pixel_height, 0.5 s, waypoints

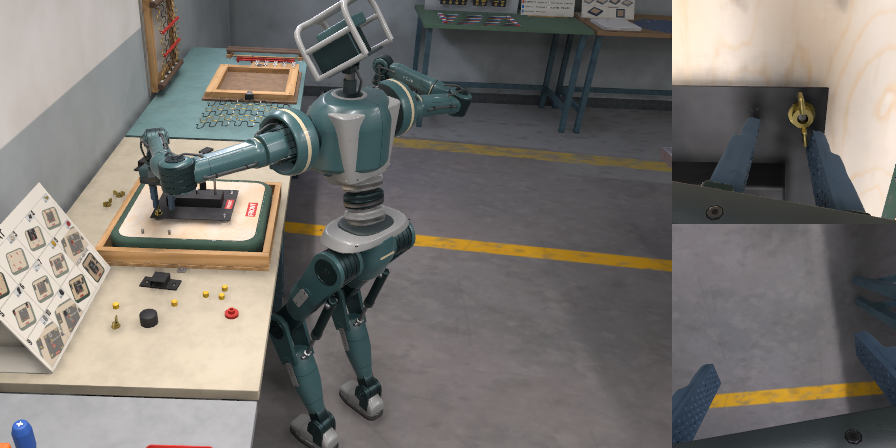R 195 845 2256, 0 100 0, -100 0 0, 110. L -475 921 1677, 2 100 -1, -98 2 22, 39. Base. Camera 1030, 2 50 87, 100 -4 0

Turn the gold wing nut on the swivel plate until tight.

R378119186 L157206110500500500499 B500500500
